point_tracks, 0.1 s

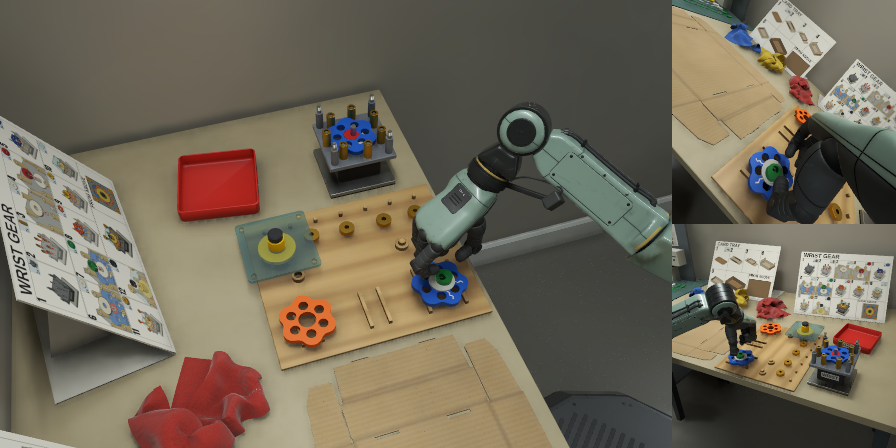R 179 68 1109, 2 63 77, -88 38 -29, 19, tips 22 29 129, 23 83 130, 8 52 90, -13 48 80. Base. Camera 1786, -2 -63 -77
0: (452.5, 217.6, 1.016)
1: (454.2, 259.8, 1.115)
2: (434.4, 269.3, 1.103)
3: (0.022, 0.029, 0.129)
4: (0.023, 0.083, 0.130)
5: (0.008, 0.052, 0.090)
6: (-0.013, 0.048, 0.080)
base: (0.000, 0.000, 0.000)

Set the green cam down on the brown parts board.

0: (451.7, 222.3, 1.025)
1: (453.5, 263.7, 1.123)
2: (433.7, 273.3, 1.112)
3: (0.023, 0.029, 0.129)
4: (0.023, 0.084, 0.131)
6: (-0.013, 0.048, 0.081)
